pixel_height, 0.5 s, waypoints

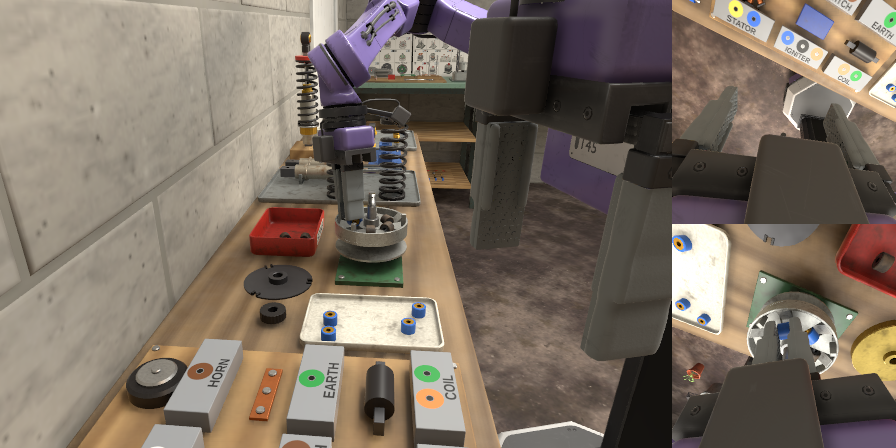R 21 257 669, 8 98 -17, -41 19 89, 13. L 104 111 210, 0 100 0, -18 1 98, 94. Base. Camera 352, 0 38 92, 100 1 0

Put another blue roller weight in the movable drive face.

R349212090500500500495 L546266241 B500500500
